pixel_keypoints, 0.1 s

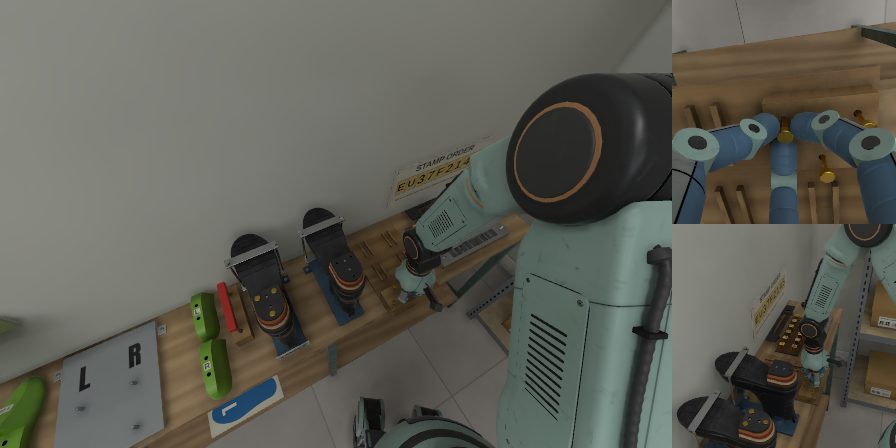R 205 191 719, 8 62 78, -98 -10 19, 8, tips 0 -12 148, 12 7 147, -9 5 148. Base. Camera 1519, 0 -60 -80

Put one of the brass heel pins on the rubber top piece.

R579570500575601501568599499t500505497i494495496m504498496 B500500500
